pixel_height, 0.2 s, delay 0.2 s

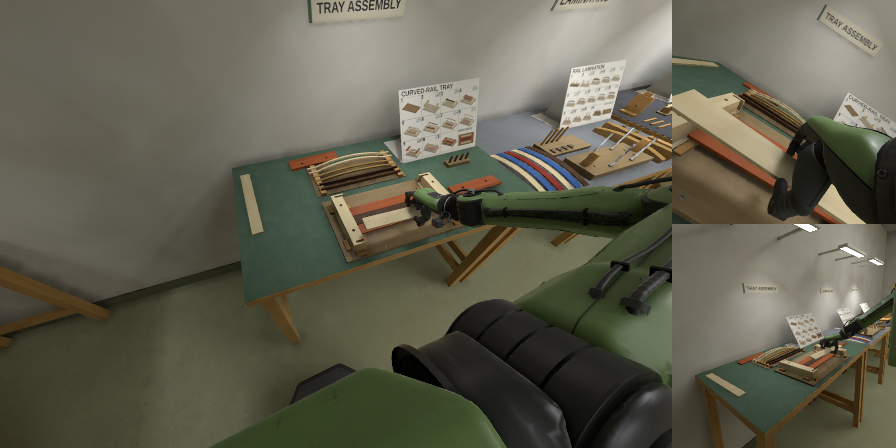R 246 553 485, -15 97 20, -33 -24 91, 21, tips 17 22 106, 17 72 107, 6 44 66, -10 38 59. Base. Head -23 51. Camera 649, 0 78 62, 100 0 0

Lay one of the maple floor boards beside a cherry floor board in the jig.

R407221051500500500485t500507498i501492498m500500500r500500500 B500500500
